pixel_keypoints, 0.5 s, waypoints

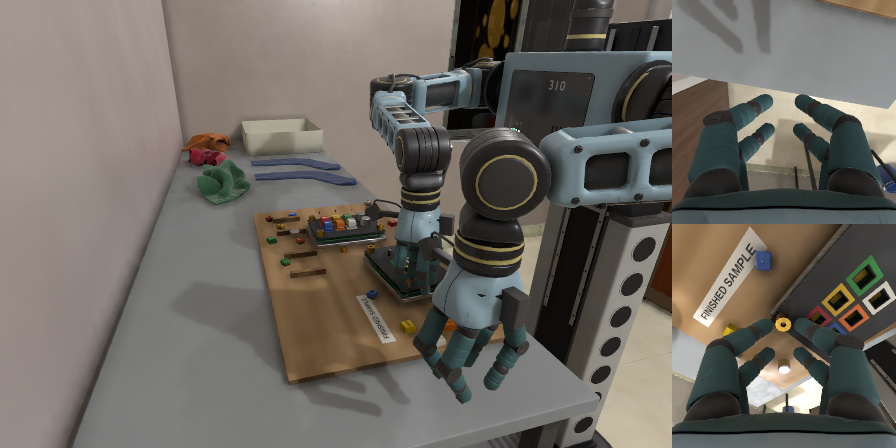R 138 95 662, 5 93 37, 47 -35 81, 21, tips 18 -19 131, 19 19 131, -19 19 131, -19 -19 131. L 139 158 420, 0 92 39, 91 -16 39, 22, tips 19 19 131, 19 -19 131, -19 -19 131, -19 19 131. Base. Camera 403, 0 -92 -39

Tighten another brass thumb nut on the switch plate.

R578479520586580534565566527t501500500i500500500m500499500r500501500 L645574500642711498615727502t500501500i500500500m500500500r500500500 B500500500
